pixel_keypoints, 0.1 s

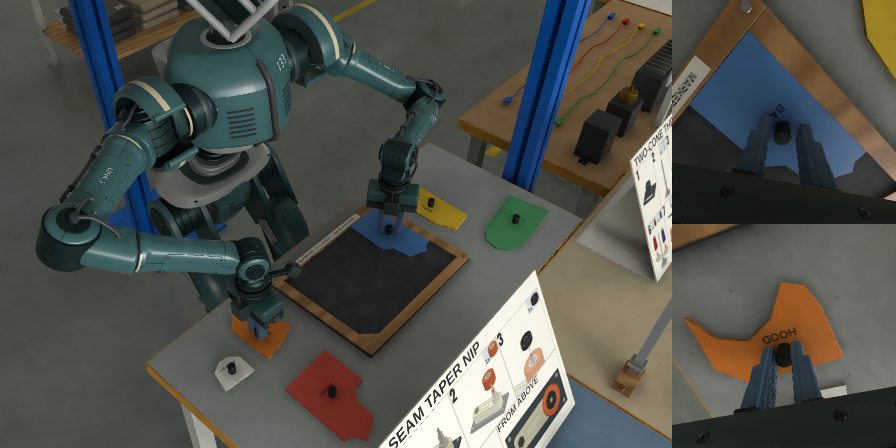R -155 210 1285, -2 71 70, 71 51 -50, 15. L 124 7 1489, -1 72 70, 99 12 -11, 26. Base. Camera 1072, 2 -72 -70

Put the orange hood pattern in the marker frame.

R418597499418651496425659502 L556443499562504499543500499 B500500500
